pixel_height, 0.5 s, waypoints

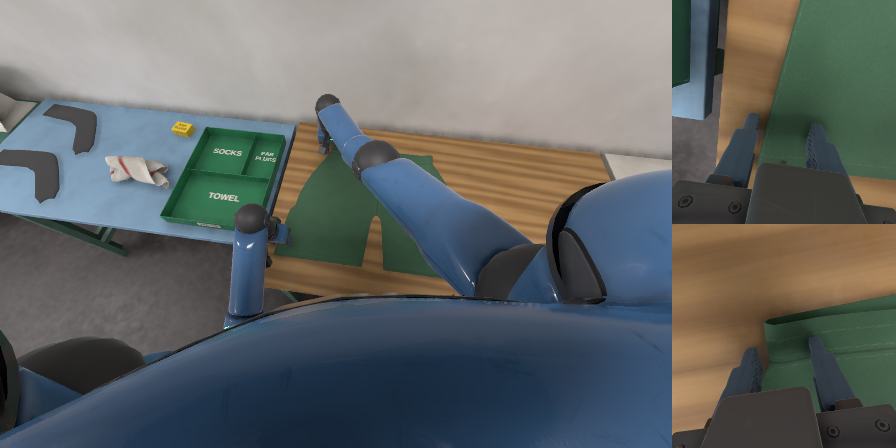R -5 714 658, 9 98 16, 99 -6 -14, 48. L -175 713 280, 8 99 15, 99 -6 -14, 47. Base. Camera 894, 0 90 43, 100 0 0

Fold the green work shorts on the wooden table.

R334150175 L281241175 B500500500
